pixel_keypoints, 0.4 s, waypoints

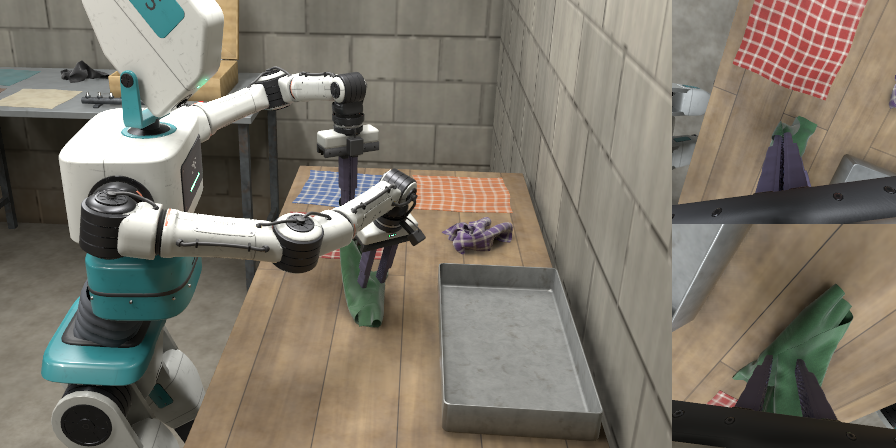R 79 119 1754, -17 74 66, -87 20 -45, 36. L 26 -51 1797, 0 91 41, 91 -17 37, 2. Base. Camera 876, 0 -91 -41

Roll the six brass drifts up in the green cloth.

R546521501545576500525584502 L511388500516463501504466499 B500500500
